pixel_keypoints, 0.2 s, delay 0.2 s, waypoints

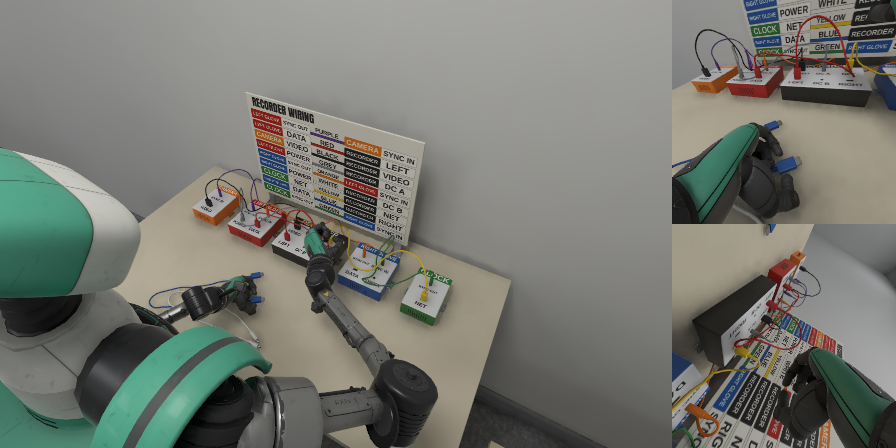R -3 29 1051, 60 -42 68, -79 -43 44, 0, tips 18 36 106, 19 58 107, 6 44 74, -10 40 66, -21 39 60. L -225 218 1092, 48 58 65, 11 70 -71, 16, tips 18 -25 106, 17 -69 107, 6 -43 74, -10 -40 66, -22 -39 60. Base. Camera 917, -1 -71 -70

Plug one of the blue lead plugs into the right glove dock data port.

R469546501501517501495512501t500500500i499500500m500500501r500500500l500500500 L392583500420621503420608498t500495501i501506500m499500500r500500500l501500500 B500500500
